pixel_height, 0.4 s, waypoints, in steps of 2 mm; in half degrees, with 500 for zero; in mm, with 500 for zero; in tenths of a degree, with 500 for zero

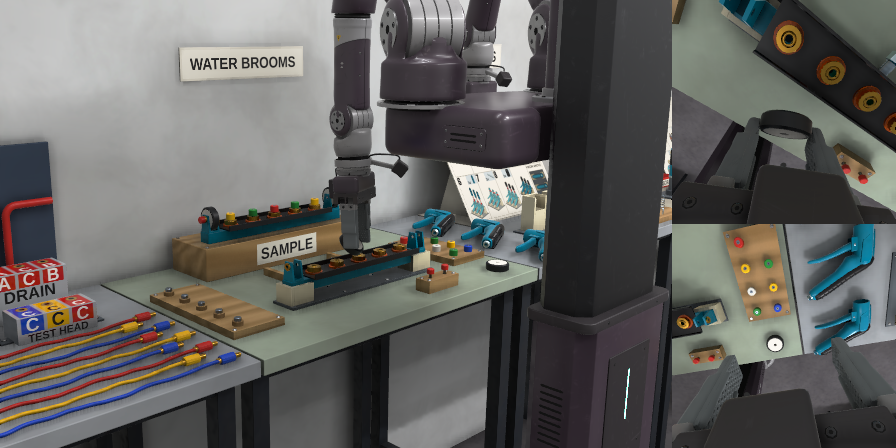R 309 223 1815, 0 100 0, 73 0 68, 94. L 41 374 1478, 5 100 -5, 39 3 92, 49. Base. Camera 1298, 0 23 97, 100 0 0

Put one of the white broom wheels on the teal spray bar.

R473136538 L346235466505530513490 B500500500
